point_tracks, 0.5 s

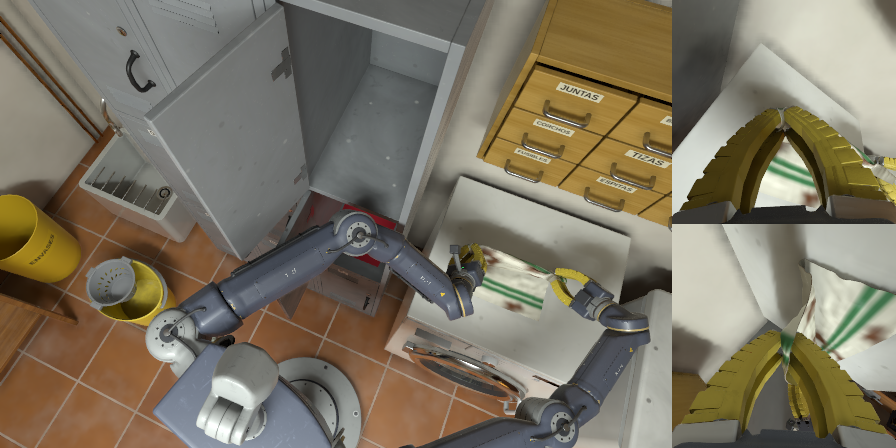R 649 150 1285, -33 -46 82, -47 83 28, 0. L 411 79 1316, 42 -51 75, 78 -21 -58, 0. Camera 2229, -1 -39 -92
0: (589.0, 298.8, 1.187)
1: (558.2, 271.3, 1.283)
2: (553.9, 276.9, 1.288)
10: (463.9, 273.2, 1.226)
11: (475.1, 248.8, 1.310)
12: (468.7, 249.9, 1.321)

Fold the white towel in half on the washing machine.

0: (590.0, 299.3, 1.185)
1: (559.3, 271.7, 1.281)
2: (555.0, 277.2, 1.287)
10: (463.6, 272.9, 1.225)
11: (474.8, 248.4, 1.309)
12: (468.4, 249.6, 1.321)
